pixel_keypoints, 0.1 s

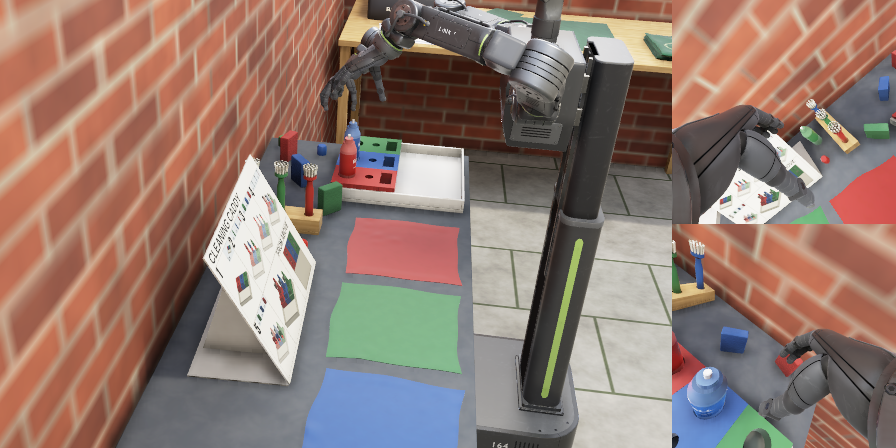R 10 -326 2208, -4 97 25, -100 -2 -7, 62, tips 13 2 105, 20 77 106, 5 77 106, -8 34 55, -18 33 50. L 50 -277 1702, -4 86 50, 99 11 -11, 81, tips 13 10 103, 18 -89 104, 3 -90 105, -11 -90 102, -24 -88 86. Base. Camera 996, 4 -87 -50

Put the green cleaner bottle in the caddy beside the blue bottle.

R494260516509323522478324517t500499500i500500500m500500500r500500500l500500500 L526224500 B500500500
